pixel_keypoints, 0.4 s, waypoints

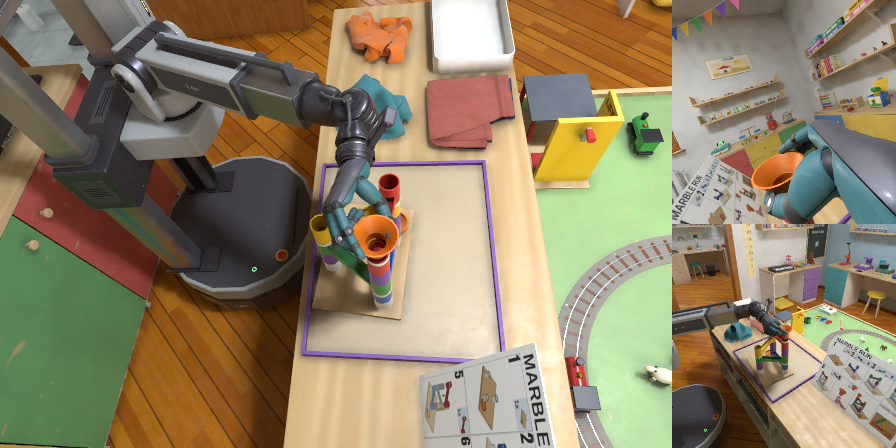R 58 28 664, 52 85 -9, -79 44 -43, 44, tips 15 17 122, 24 83 123, 6 70 122, -8 29 65, -17 31 57. Base. Camera 1662, -14 -48 -87

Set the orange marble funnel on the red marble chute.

R497430508549517504525539514t501513498i499491500m500495499r500500498l500500501
